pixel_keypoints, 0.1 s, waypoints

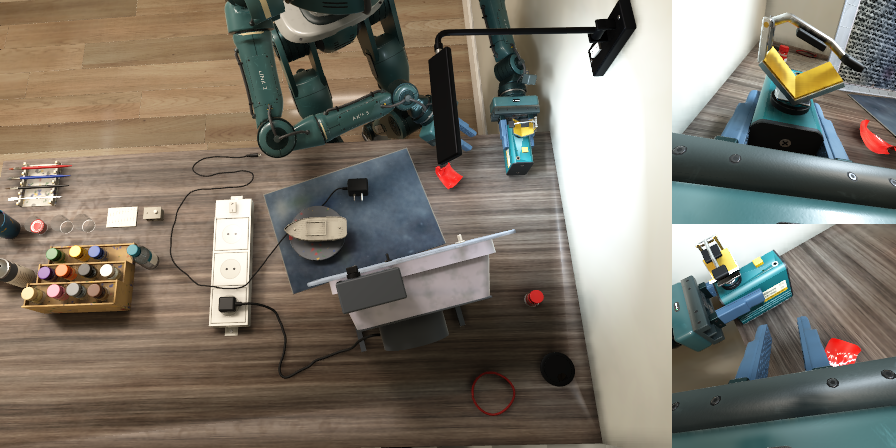R 320 -204 1293, 81 43 39, -34 90 -27, 30. L 454 -200 1329, 2 96 -26, -100 3 5, 50. Base. Camera 2039, -7 -32 -94

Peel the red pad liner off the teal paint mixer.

R618335475656338484657366482 L675314500668380499692378500 B500500500
